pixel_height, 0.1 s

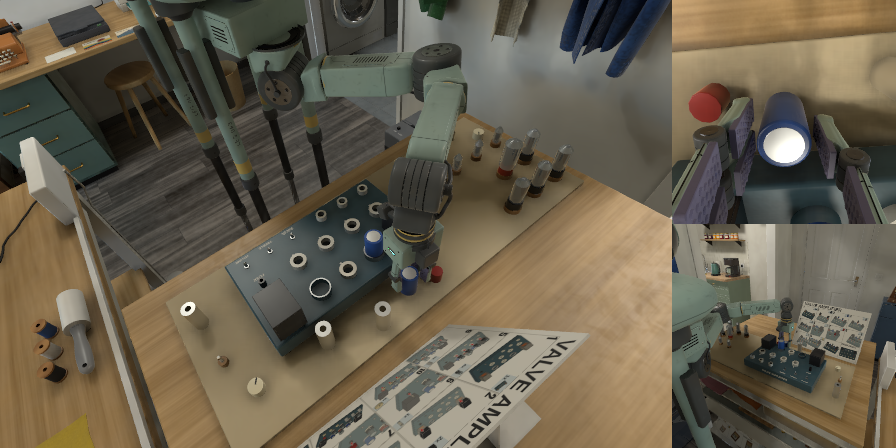R 70 600 343, 0 100 0, -85 0 -52, 44. Base. Camera 655, -9 77 63, 99 12 0

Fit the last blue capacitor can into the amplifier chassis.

R408275056500500500479 B500500500
